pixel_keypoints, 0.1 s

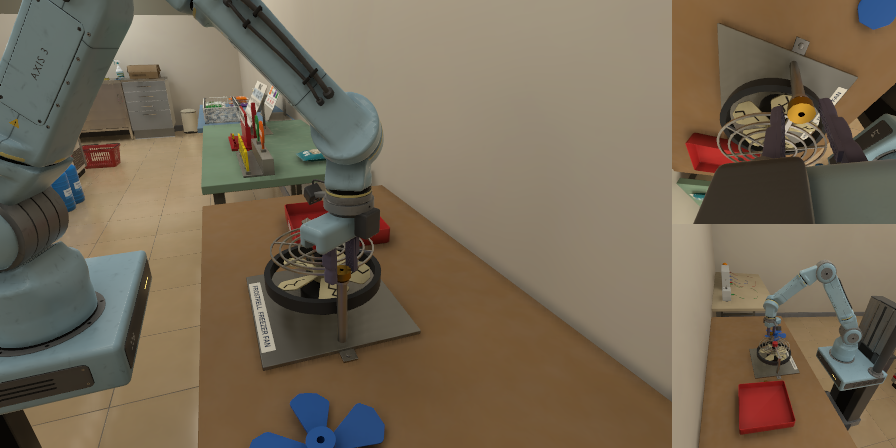R 20 59 567, 2 91 42, -66 33 -68, 35. Base. Camera 429, -2 -91 -41

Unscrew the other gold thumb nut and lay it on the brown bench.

R515446488532556471498566508 B500500500
